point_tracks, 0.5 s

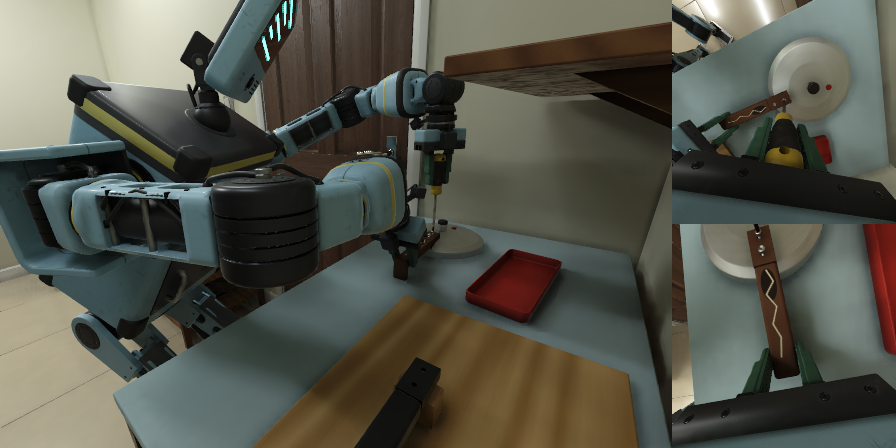R 156 79 682, 32 70 64, 79 18 -59, 32. L 253 -112 751, 4 95 32, 97 -12 23, 33. Base. Camera 349, -3 -94 -33
0: (393.4, 220.3, 0.606)
1: (393.6, 255.0, 0.698)
2: (414.5, 260.6, 0.667)
10: (439.5, 128.1, 0.712)
11: (445.3, 177.5, 0.757)
12: (426.6, 179.3, 0.745)
base: (0.000, 0.000, 0.000)

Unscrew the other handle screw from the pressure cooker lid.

0: (393.7, 220.4, 0.606)
1: (391.5, 254.4, 0.701)
2: (417.3, 261.3, 0.663)
10: (437.6, 120.9, 0.709)
11: (437.7, 171.4, 0.750)
12: (430.6, 172.0, 0.746)
